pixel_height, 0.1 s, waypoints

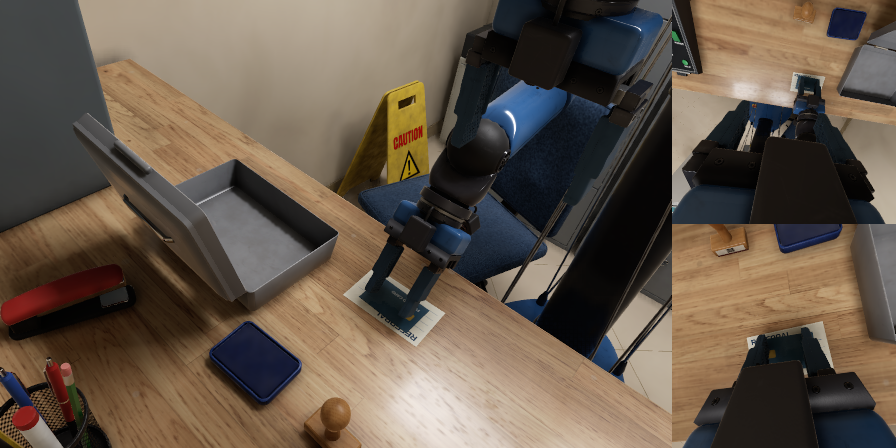R 113 503 412, -40 81 -43, -73 0 68, 48. L 169 214 331, 0 100 0, -73 0 69, 94. Camera 533, 5 67 74, 100 -7 0

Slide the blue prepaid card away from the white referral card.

R388300020500501500500 L519154319
